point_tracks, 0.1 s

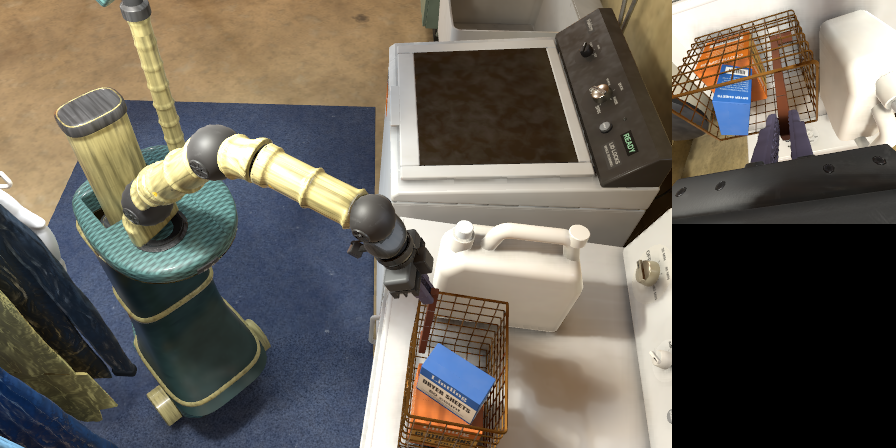R 166 126 1074, 49 61 63, 19 -78 60, 13. Camera 2139, -1 -62 -79
0: (398.2, 254.3, 0.998)
1: (424.7, 299.7, 1.064)
2: (426.5, 284.3, 1.084)

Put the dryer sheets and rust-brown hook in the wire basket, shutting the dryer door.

0: (396.3, 266.6, 1.028)
1: (422.4, 306.8, 1.098)
2: (423.5, 297.7, 1.110)
